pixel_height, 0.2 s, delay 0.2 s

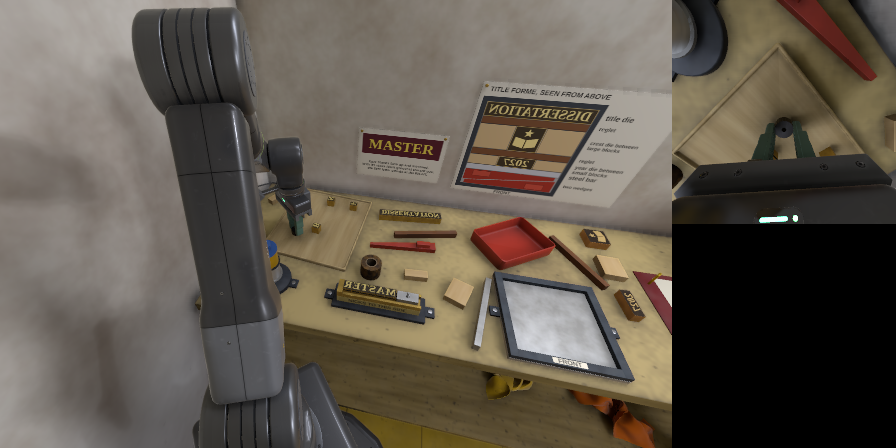R -110 580 604, 0 100 -1, -57 1 82, 24. Camera 605, 0 68 73, 100 0 0

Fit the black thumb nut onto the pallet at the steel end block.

R295222044500500500490
